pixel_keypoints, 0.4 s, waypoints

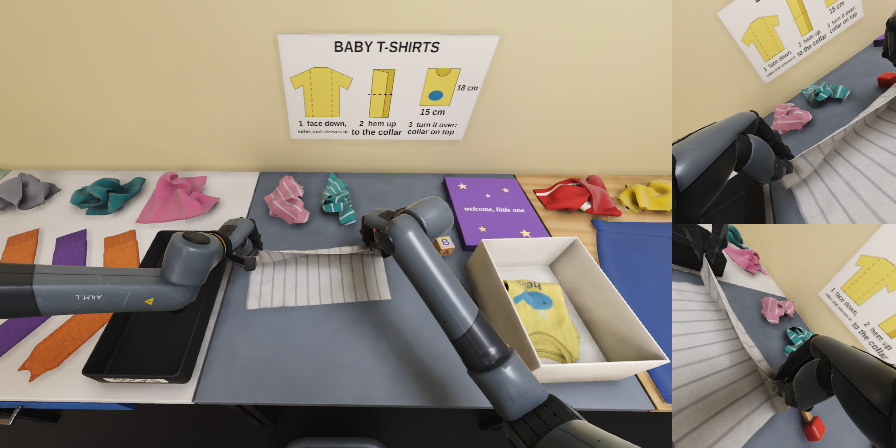R 93 50 724, -2 63 78, -53 -67 53, 0, tips 16 45 121, 24 56 124, 6 57 123, -13 53 121. L -192 59 693, 13 50 86, -7 87 -50, 0, tips 16 -41 123, 24 -49 125, 6 -47 124, -13 -48 121. Base. Head 0 49. Camera 659, 0 -66 -75

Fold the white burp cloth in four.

R543499490539548491535539491t505523488i499482492m500492497r500499500 L399525479419561489420549487t506467483i498520490m500510494r500500500 B500500500 E500500
